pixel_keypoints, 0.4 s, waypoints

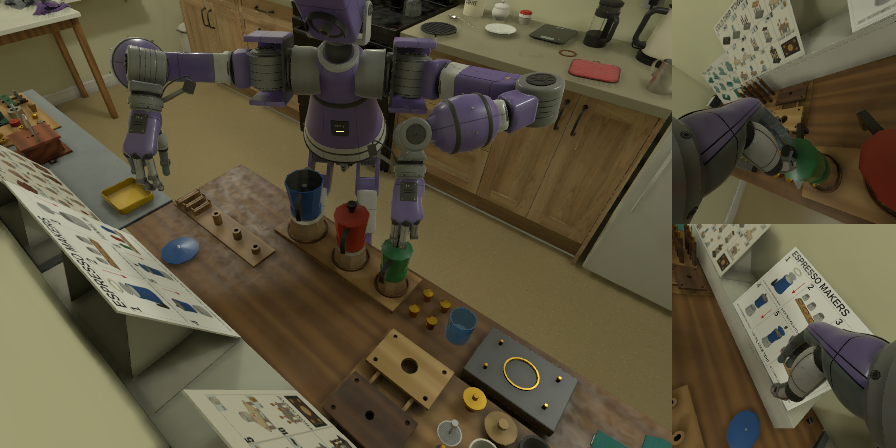R -373 -99 859, 0 71 70, -11 69 -71, 34, tips 15 23 124, 23 72 126, 6 72 125, -10 40 66. L 138 30 892, 5 72 69, 11 -69 72, 19, tips 15 -25 125, 24 -58 126, 7 -61 126, -10 -40 66. Base. Camera 832, 0 -72 -70

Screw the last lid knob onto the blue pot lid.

R307354500331416502319442497t499499500i500500500m500500500r500500499 L565457507563517494557524515t502477493i498510495m499511496r500500497 B500500500
